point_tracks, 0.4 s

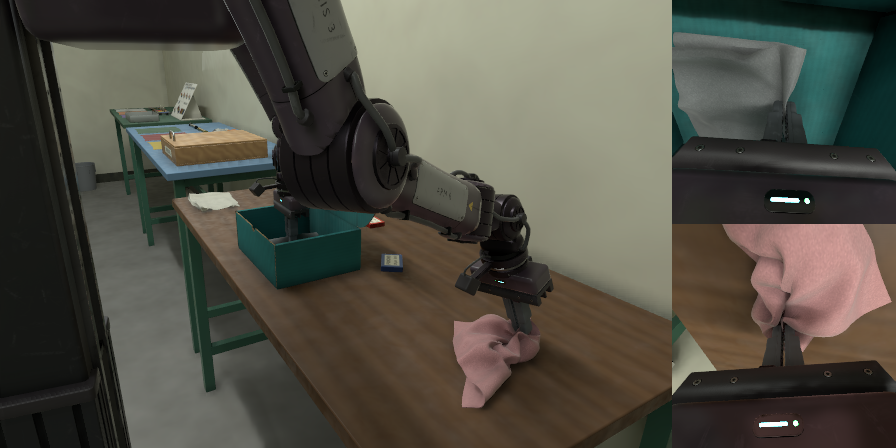R 306 167 751, 35 85 39, -61 -11 79, 2. L -110 40 1137, 1 94 33, -48 -29 83, 4. Base. Camera 446, 0 -94 -33
0: (505.8, 264.7, 0.705)
1: (527.2, 326.1, 0.742)
2: (514.6, 322.3, 0.760)
10: (289.2, 192.6, 1.097)
11: (289.2, 237.6, 1.146)
12: (293.0, 240.6, 1.127)
base: (0.000, 0.000, 0.000)

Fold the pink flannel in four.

0: (509.8, 269.8, 0.716)
1: (531.5, 330.5, 0.752)
2: (517.8, 326.0, 0.772)
10: (288.3, 194.8, 1.105)
11: (288.1, 239.3, 1.155)
12: (292.2, 242.5, 1.134)
